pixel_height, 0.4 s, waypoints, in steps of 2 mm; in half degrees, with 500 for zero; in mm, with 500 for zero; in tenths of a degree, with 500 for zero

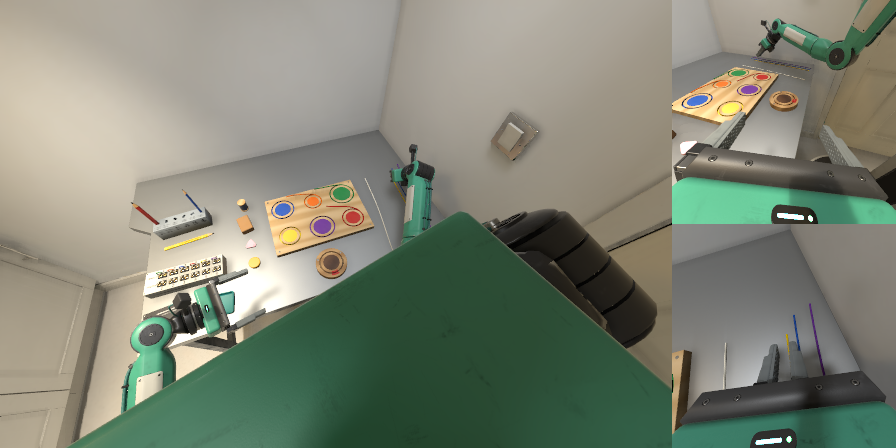R 258 696 710, -16 71 69, 98 0 22, 15. L -225 601 175, 78 32 53, 52 12 -84, 110. Base. Camera 1544, 0 84 55, 100 0 0

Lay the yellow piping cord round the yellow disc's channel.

R391174411500500500500 L251291472500500500500 B500500500
